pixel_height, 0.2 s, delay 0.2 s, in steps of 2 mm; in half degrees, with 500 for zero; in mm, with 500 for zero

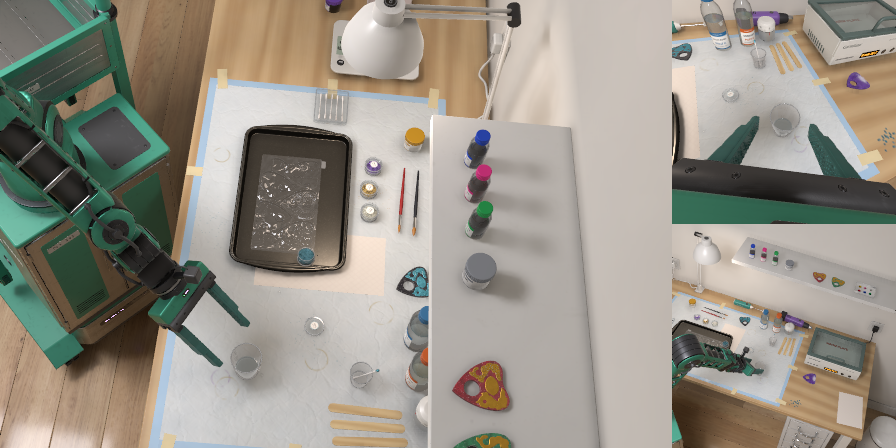R -95 1533 567, 59 73 -34, -50 0 -87, 84. Camera 2385, 6 88 48, 100 -7 0

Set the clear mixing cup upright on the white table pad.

R224334436502500503500
